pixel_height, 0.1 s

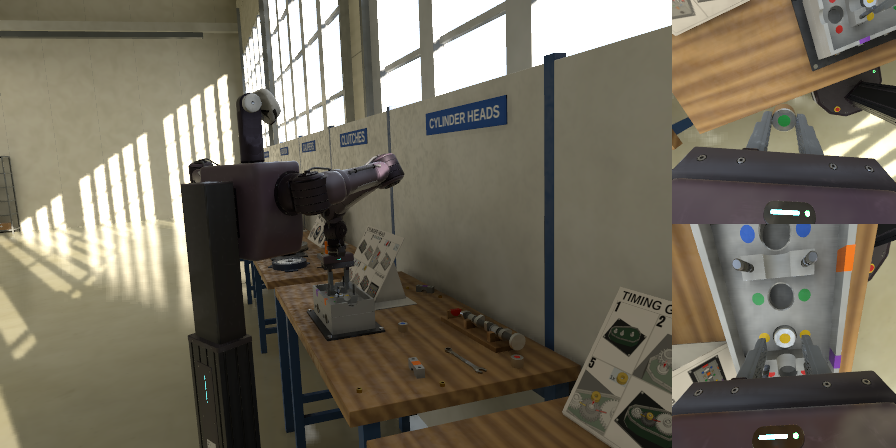R -16 458 1689, 1 100 0, -96 1 -27, 44. L -200 316 1885, 12 99 -2, -19 0 -98, 31. Base. Camera 579, -1 13 99, 100 6 0

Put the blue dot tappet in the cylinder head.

R342280143500500500500 L289241263500500500491 B500500500
